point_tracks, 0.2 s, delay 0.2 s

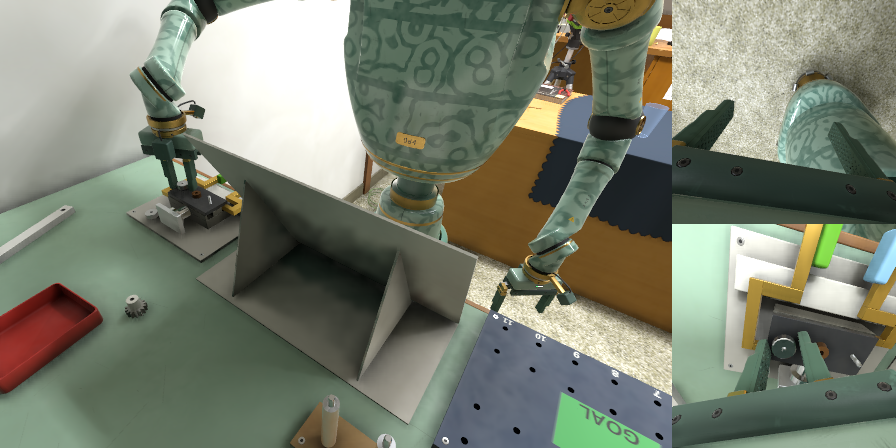R -333 -88 762, -5 79 61, 99 13 -8, 33. L 460 212 888, -5 79 61, -100 0 -8, 110. Base. Camera 1277, 4 -79 -61
0: (169.0, 129.6, 0.689)
1: (170.3, 181.0, 0.764)
2: (193.7, 183.8, 0.760)
10: (535.4, 273.6, 0.814)
11: (492.0, 307.4, 0.883)
12: (541.1, 306.3, 0.893)
base: (0.000, 0.000, 0.000)

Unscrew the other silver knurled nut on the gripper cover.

0: (168.5, 129.6, 0.689)
1: (179.2, 176.8, 0.779)
2: (184.6, 188.2, 0.744)
10: (535.3, 273.6, 0.814)
11: (491.9, 307.4, 0.883)
12: (541.1, 306.4, 0.892)
